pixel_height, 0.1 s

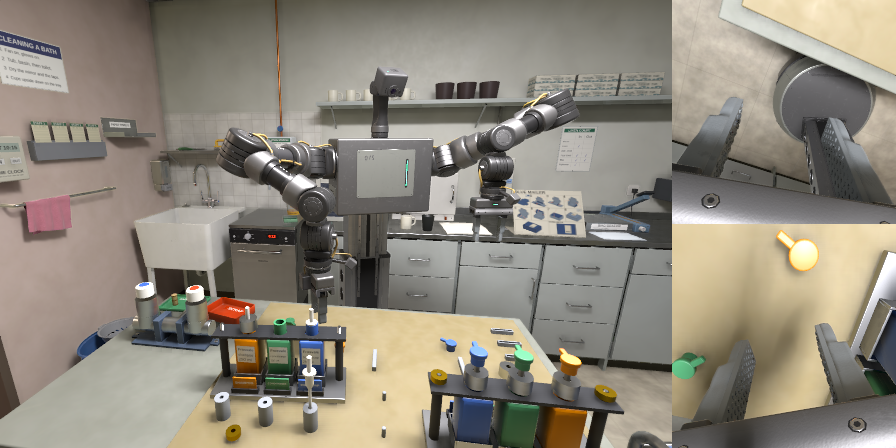R -46 434 766, 0 100 0, 36 0 -93, 46. L 461 291 964, 0 100 0, -100 0 -2, 60. Base. Camera 553, 0 25 97, 100 0 0

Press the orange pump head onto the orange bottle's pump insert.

R332324085500453500500 L486236262 B500500500
